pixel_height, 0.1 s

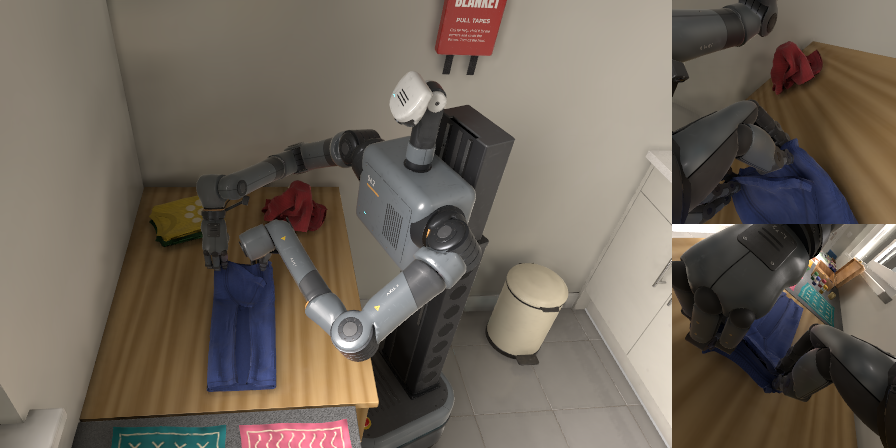R -242 1069 1052, 0 100 2, 11 2 -99, 0, tips 16 33 124, 24 49 125, 6 49 125, -13 48 121. L -126 1072 1067, 0 100 6, 11 6 -99, 0, tips 15 -36 124, 24 -52 125, 6 -52 125, -13 -47 121. Base. Camera 1156, 5 65 76, 100 -8 0

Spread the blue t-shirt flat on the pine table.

R220264103504500501501t505535484i498480490m500489494r500500500 L263263100503500500500t507464483i498521490m500511494r500500500 B500500500
